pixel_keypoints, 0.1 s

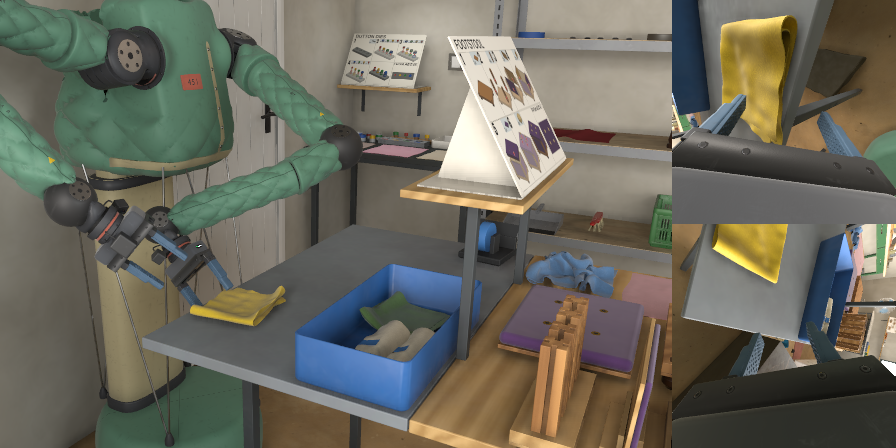R -310 83 1203, 74 59 34, 64 -76 -9, 60. L -276 165 1464, 61 78 -12, -63 57 52, 100. Base. Camera 1385, 2 -96 -28

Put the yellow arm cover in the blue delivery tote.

R279509500 L347548501 B500500500
